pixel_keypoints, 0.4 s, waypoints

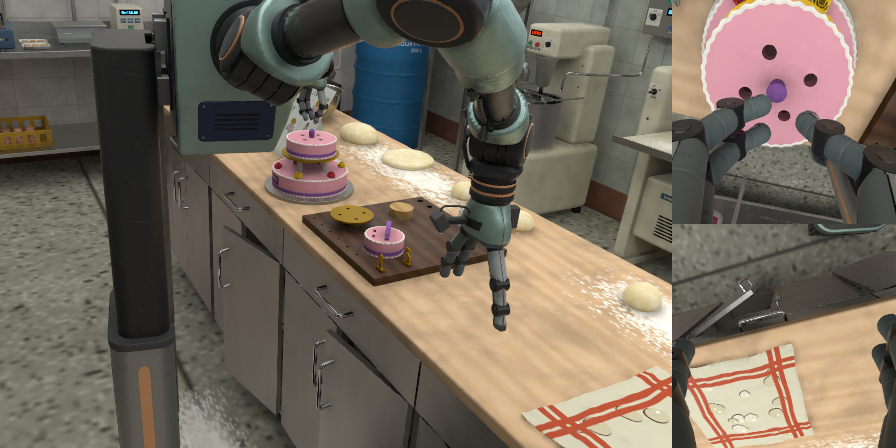R 201 98 924, -6 91 41, -28 -41 87, 126, tips 0 -75 146, 12 74 147, -12 74 147. L -69 -320 1887, -6 91 42, 67 34 -66, 17, tips 0 17 145, 12 -17 147, -12 -17 147. Base. Camera 727, 6 -91 -41

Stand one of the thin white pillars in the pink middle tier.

R649487500663641500614564500 L477278500481341498471335502t500501500i500500500m500500500 B500500498
